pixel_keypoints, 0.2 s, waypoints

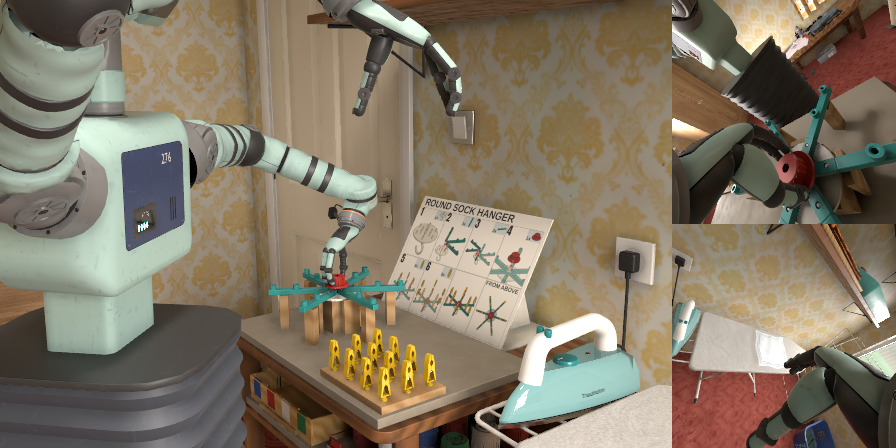R 74 -127 750, 3 98 20, 98 1 -20, 81, tips 13 -10 103, 18 89 104, 3 90 105. L 0 118 1558, 3 98 21, 52 -19 83, 44, tips 12 -11 104, 18 -67 105, 3 -68 106. Base. Camera 567, -3 -98 -20

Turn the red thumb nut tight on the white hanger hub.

R566152500 L497500499500571504498584494t500500500i500500500m500500500
